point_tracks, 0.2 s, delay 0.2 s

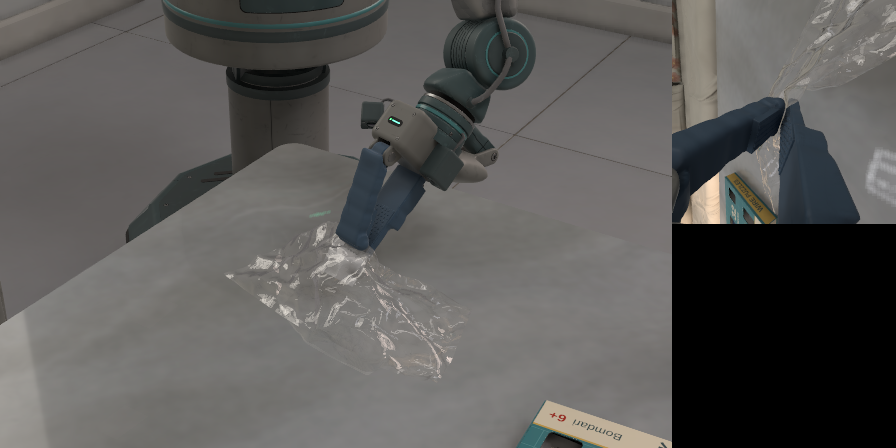R 18 26 1132, -57 82 -8, 51 43 75, 1. Camera 1127, 0 -86 -51
0: (418.8, 152.6, 1.141)
1: (347.7, 243.8, 1.124)
2: (358.0, 252.3, 1.140)

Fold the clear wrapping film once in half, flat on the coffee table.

0: (456.7, 165.7, 1.191)
1: (389.5, 253.6, 1.174)
2: (398.3, 261.1, 1.189)
